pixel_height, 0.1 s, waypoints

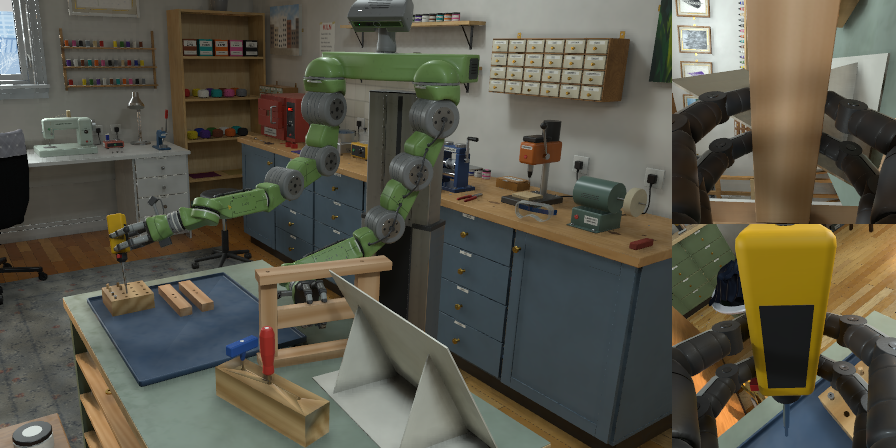R -588 524 1599, -94 32 -14, -2 34 94, 34, tips 19 -24 145, 18 27 146, -18 26 146, -18 -24 145. L -38 625 1388, 29 -1 -96, -1 100 -1, 42, tips 17 31 144, 18 -27 144, -18 -27 144, -18 31 144. Base. Camera 747, 0 28 96, 100 -2 0

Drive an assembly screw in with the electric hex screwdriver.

R109242219538489523485t500545471i500439451m500439449r500558454 L316311120500500500486t500451474i503558458m503558457r503437458 B500500500
